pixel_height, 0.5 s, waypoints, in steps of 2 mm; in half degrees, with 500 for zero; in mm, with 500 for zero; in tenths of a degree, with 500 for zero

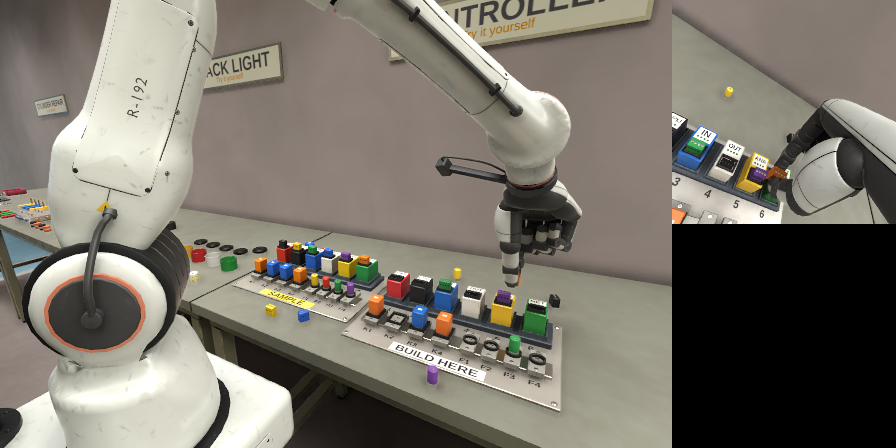R 315 264 555, 1 100 2, 65 -2 76, 1, tips 22 50 176, 24 79 178, 9 64 89, -14 61 80, -31 60 72. Base. Camera 1150, -1 28 96, 100 4 0

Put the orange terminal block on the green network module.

R539291426500489500499t503516495i502484494m500500500r500500500l501500500 B500500500
